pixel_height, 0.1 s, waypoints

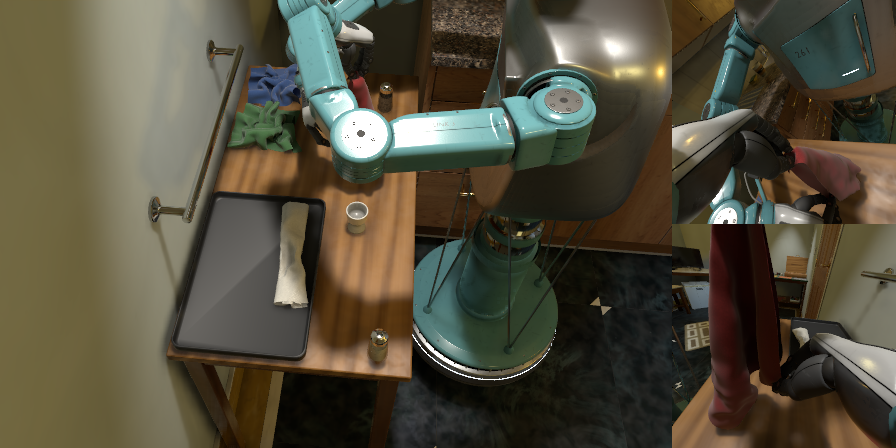R 3 980 956, 54 82 -20, -35 0 -94, 0, tips 15 43 124, 23 50 126, 3 45 124. L 36 780 944, 0 100 0, -77 1 -64, 0, tips 15 -44 123, 21 -56 125, 4 -54 124. Base. Camera 1107, 0 81 59, 100 0 0

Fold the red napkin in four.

R336139128501502500500t504526488i495482491m502494496 L353074327t501493498i499508497m500503499 B500500500
